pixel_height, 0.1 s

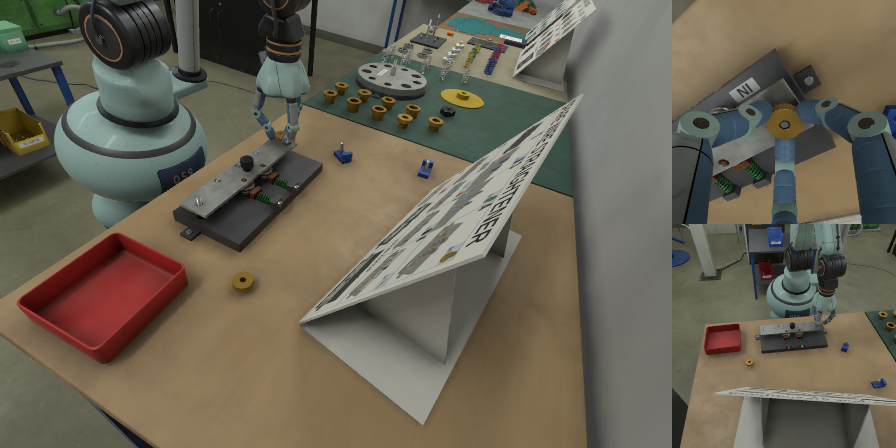R -68 358 634, -1 100 0, 100 1 0, 23, tips 0 -19 147, 17 10 146, -17 11 146. Base. Camera 423, 8 68 73, 99 -12 0

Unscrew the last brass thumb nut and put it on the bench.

R281133066500445499485t500515493i483489491m516488491 B500500500
